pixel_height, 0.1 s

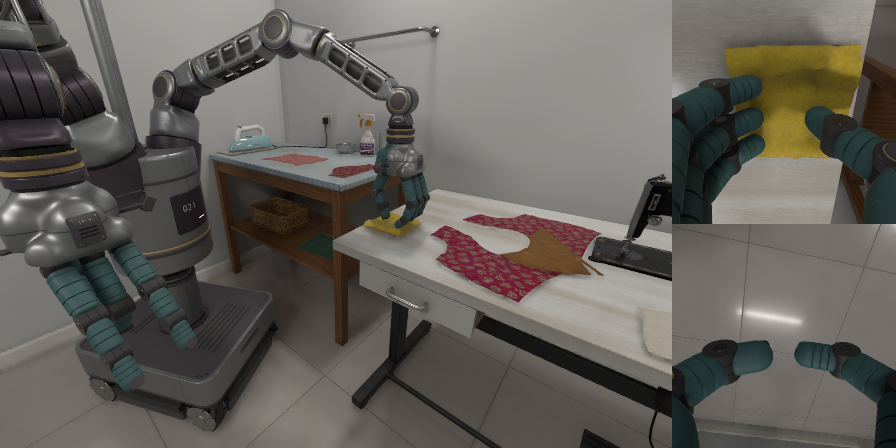R -377 333 382, 0 100 -1, 85 0 -52, 20, tips 0 -26 208, 37 164 206, 0 23 211, -37 164 206. L 190 366 925, 0 100 0, -73 0 68, 44, tips 0 38 232, 37 -35 234, 0 -35 234, -37 -35 235. Camera 514, -1 39 92, 100 2 0

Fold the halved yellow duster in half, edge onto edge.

R105323181500500500501t500500500i500501500m500500500r500500500 L394215142500500500499t500499500i500500500m500500500r500500500
